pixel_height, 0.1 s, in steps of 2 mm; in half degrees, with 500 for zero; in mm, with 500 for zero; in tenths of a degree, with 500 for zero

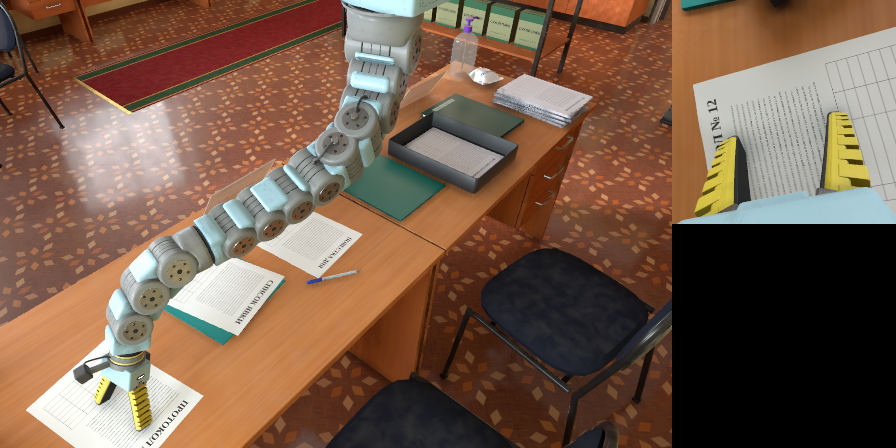R -443 951 517, -21 91 -36, -87 0 50, 88. Base. Camera 1712, -1 65 76, 100 1 0

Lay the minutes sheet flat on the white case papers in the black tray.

R122413379500500500499
